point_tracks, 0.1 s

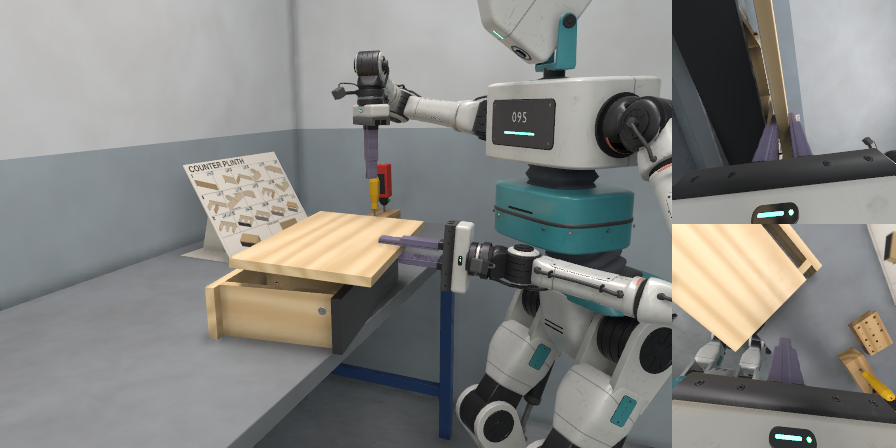R 87 -124 1356, 3 98 22, -30 -20 93, 0. L 98 45 1092, -92 -11 37, 3 -97 -23, 18. Base. Camera 420, -3 -98 -21
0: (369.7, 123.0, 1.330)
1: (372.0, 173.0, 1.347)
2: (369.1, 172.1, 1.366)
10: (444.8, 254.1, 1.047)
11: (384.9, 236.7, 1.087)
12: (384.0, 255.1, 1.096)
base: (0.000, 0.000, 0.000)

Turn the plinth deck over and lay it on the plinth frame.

0: (370.0, 123.0, 1.330)
1: (372.3, 172.9, 1.347)
2: (369.3, 172.0, 1.366)
10: (443.3, 248.8, 1.053)
11: (384.2, 232.0, 1.093)
12: (383.1, 241.6, 1.098)
base: (0.000, 0.000, 0.001)
